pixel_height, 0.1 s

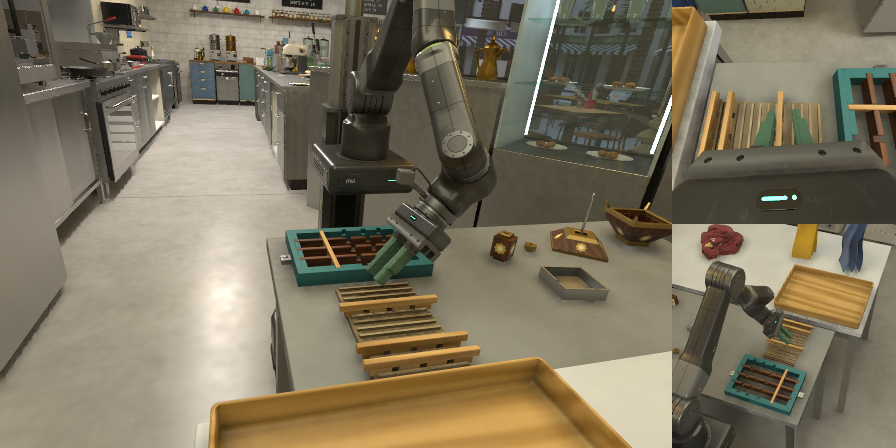R 91 334 583, -63 74 -22, -33 0 94, 23. Base. Camera 396, 2 39 92, 100 -6 0

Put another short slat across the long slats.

R380279052500510500500 B500500500
